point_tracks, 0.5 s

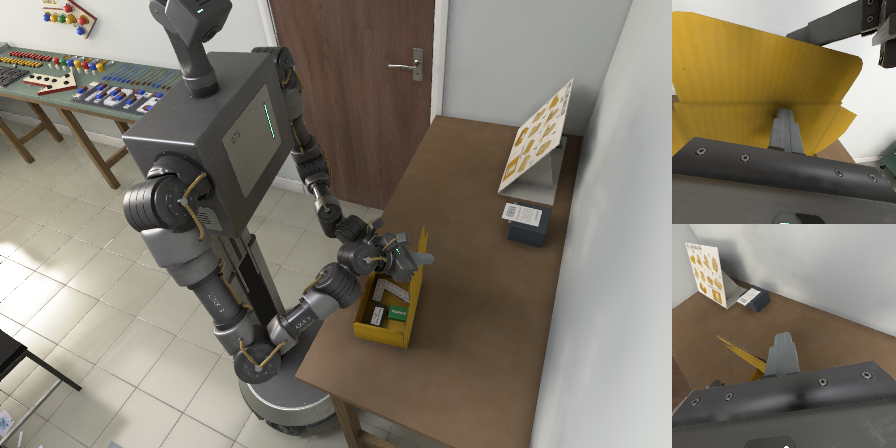R 231 88 1069, 88 5 48, 33 67 -67, 0. L 204 125 1153, 76 50 -41, -65 61 -45, 0. Base. Camera 1944, -13 -67 -73
0: (387.9, 257.4, 1.011)
1: (424.9, 255.1, 1.075)
2: (428.7, 260.8, 1.062)
10: (374.7, 246.0, 1.202)
11: (408.0, 271.6, 1.148)
12: (412.2, 266.8, 1.157)
base: (0.000, 0.000, 0.000)

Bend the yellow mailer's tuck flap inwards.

0: (353.3, 263.8, 1.050)
1: (391.7, 261.8, 1.112)
2: (394.7, 267.5, 1.098)
10: (370.9, 255.3, 1.209)
11: (407.8, 274.5, 1.154)
12: (411.0, 269.2, 1.165)
